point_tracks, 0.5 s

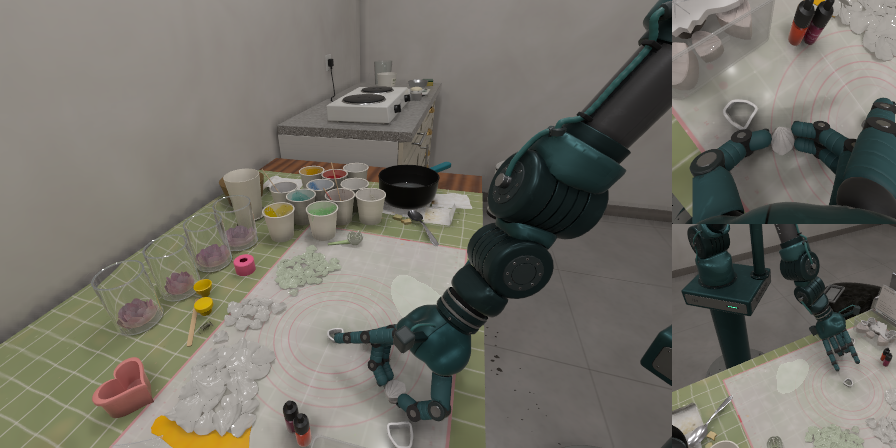R 78 240 468, -52 80 29, -54 -58 61, 22, tips 0 -23 129, 35 97 134, 12 16 130, -12 19 131, -35 92 137. Camera 468, -5 -86 -52
0: (441.0, 331.2, 0.433)
1: (399.1, 403.3, 0.455)
2: (380.2, 377.0, 0.481)
3: (0.000, -0.023, 0.129)
4: (0.035, 0.097, 0.134)
5: (0.012, 0.016, 0.130)
6: (-0.012, 0.019, 0.131)
7: (-0.035, 0.092, 0.137)

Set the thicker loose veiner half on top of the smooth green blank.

0: (447.2, 316.4, 0.420)
1: (409.2, 399.7, 0.434)
2: (378.1, 357.8, 0.475)
3: (0.000, -0.034, 0.129)
4: (0.035, 0.102, 0.130)
5: (0.012, 0.030, 0.131)
6: (-0.012, 0.031, 0.130)
7: (-0.035, 0.101, 0.130)
